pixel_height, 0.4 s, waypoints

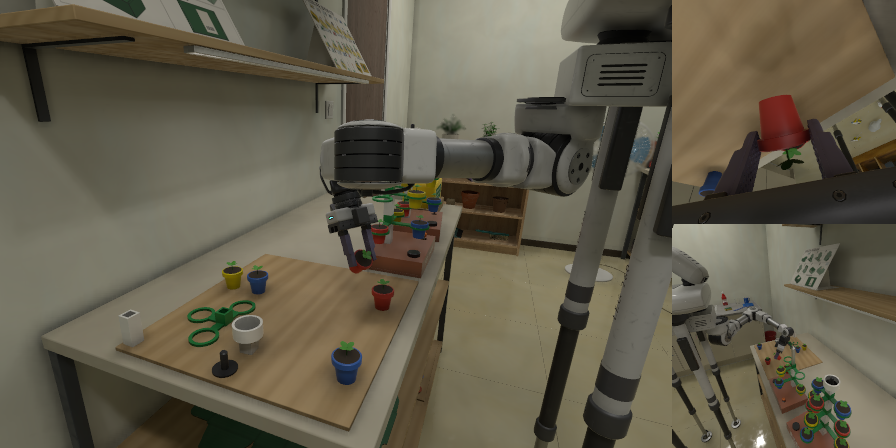R 63 336 802, 25 91 -33, 80 0 59, 48. Base. Camera 434, 0 30 95, 100 -1 0

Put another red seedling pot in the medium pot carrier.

R365255097473500479497 B500500500
